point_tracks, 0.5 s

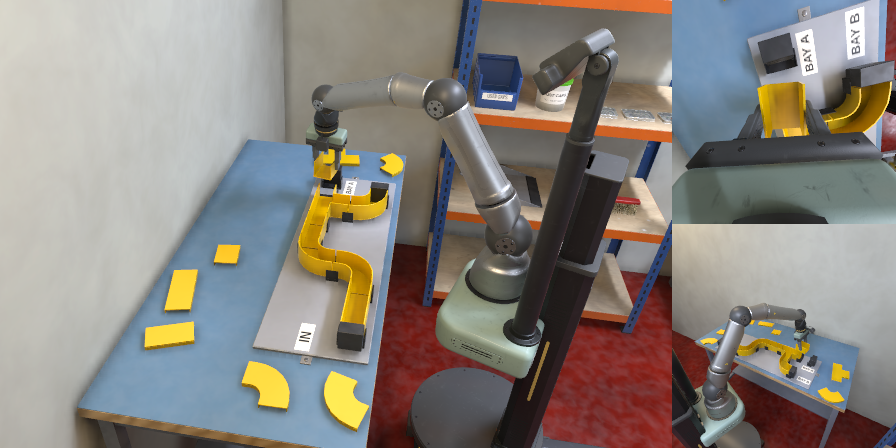R -27 -182 1728, 0 70 72, 95 23 -23, 53. Base. Camera 980, 3 -82 -58
0: (325.3, 129.1, 1.643)
1: (314.5, 159.5, 1.737)
2: (337.7, 164.5, 1.720)
base: (0.000, 0.000, 0.000)

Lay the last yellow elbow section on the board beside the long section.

0: (329.1, 131.8, 1.678)
1: (318.9, 162.2, 1.769)
2: (340.2, 164.5, 1.761)
